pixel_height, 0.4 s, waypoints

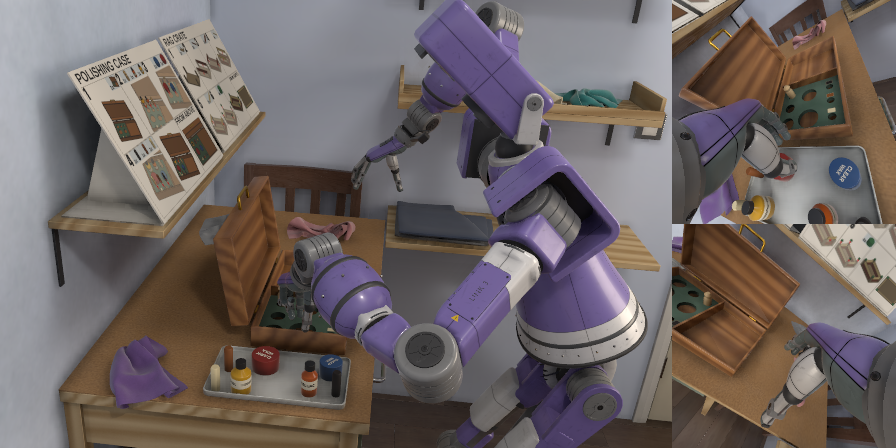R 144 594 1657, 0 100 0, -100 0 5, 96, tips 15 -12 123, 21 106 124, 4 106 125, -13 107 122. L -35 701 1140, 0 100 0, 41 0 -91, 34, tips 15 -23 125, 24 -71 125, 6 -72 125, -10 -40 66. Base. Camera 826, 2 39 92, 100 -5 0

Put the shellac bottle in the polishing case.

R377185232500500500500 L308341112500499500501t500500500i500500500m500500500r500500500 B500500500
